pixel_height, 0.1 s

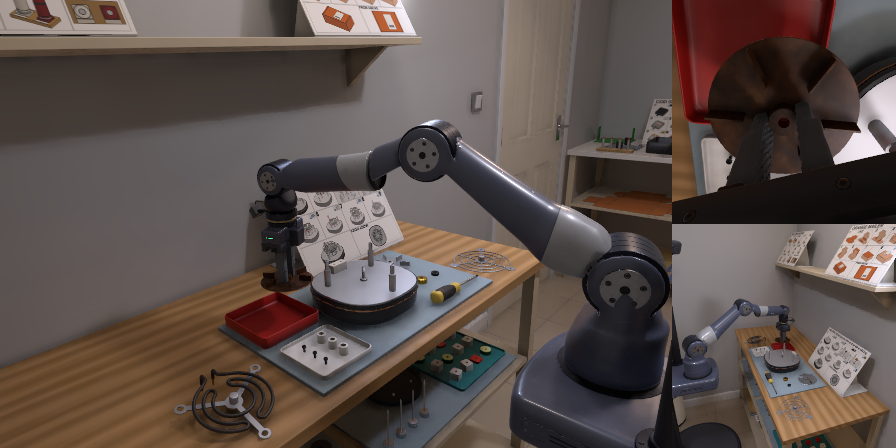R -135 441 994, 0 100 1, 39 -1 92, 21. Base. Camera 571, -2 31 95, 100 5 0

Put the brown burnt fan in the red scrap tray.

R275290094500500501479 B500500500
